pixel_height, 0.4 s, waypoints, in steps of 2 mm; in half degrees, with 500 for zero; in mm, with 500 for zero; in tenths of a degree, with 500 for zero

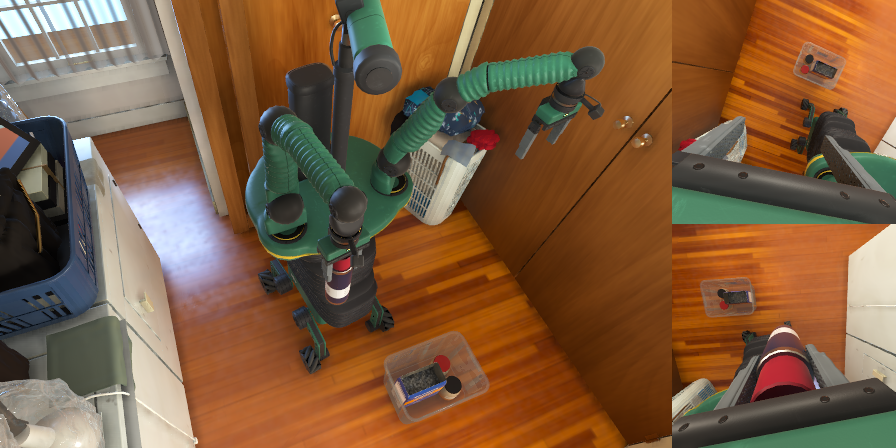R 55 931 507, 0 100 0, -86 0 -50, 63. L 595 837 856, 0 100 0, -86 0 -51, 110. Base. Camera 2078, 4 82 57, 100 -5 0

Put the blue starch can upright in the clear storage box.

R340268574500500500490 L536145620500500500500 B505525611
